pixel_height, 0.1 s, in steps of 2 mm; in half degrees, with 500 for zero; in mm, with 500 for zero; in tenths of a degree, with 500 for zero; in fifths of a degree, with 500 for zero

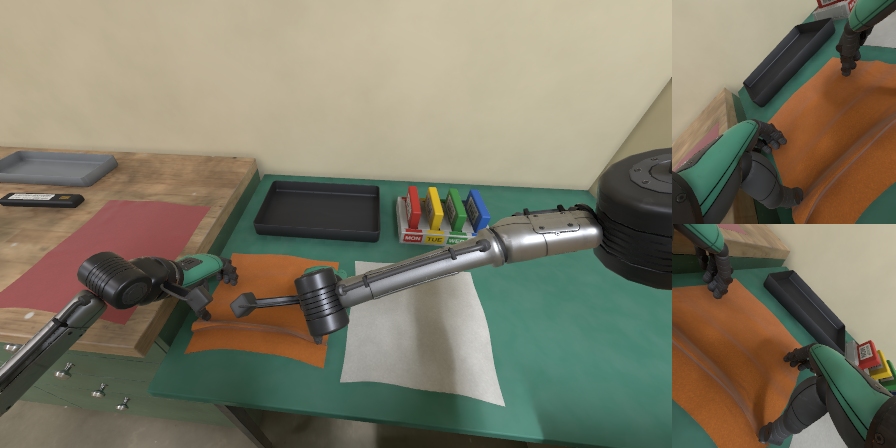R -39 480 285, 1 100 1, -7 -1 100, 96, tips 16 -12 122, 21 103 125, 4 102 126, -13 103 122, -28 102 104. L -239 479 311, -1 100 2, -29 2 -96, 68, tips 15 -5 124, 21 -88 126, 4 -88 125, -13 -88 122, -27 -90 109. Base. Head 6 38. Camera 1353, 0 67 74, 100 1 0

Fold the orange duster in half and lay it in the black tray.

R317303441500500500478t499519503i500488501m500490500r500491500l500491504 L218292442500500500482t500489500i500510500m500511500r500510500l500511501 B500500500 E500499
